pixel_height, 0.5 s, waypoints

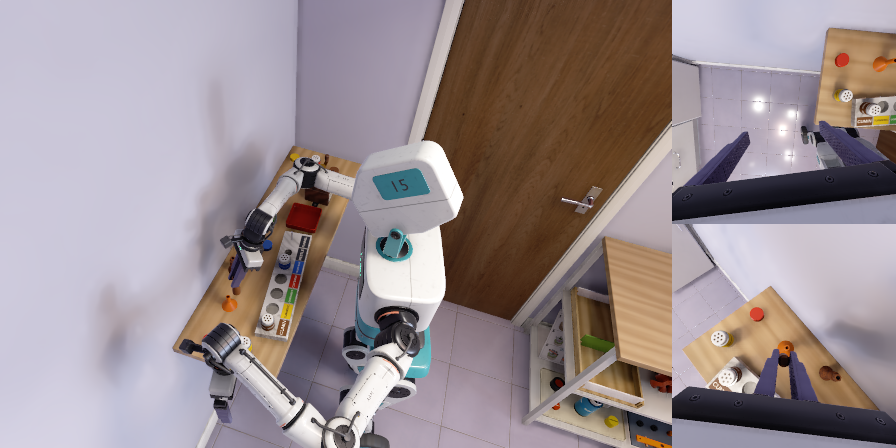R -213 1183 762, -32 93 -15, -42 0 91, 18. L -155 1100 395, 0 100 0, 7 0 100, 128. Base. Camera 1335, 7 76 65, 100 -9 0

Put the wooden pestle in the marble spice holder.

R275238165501444499491 L232388235500500500500 B500500500
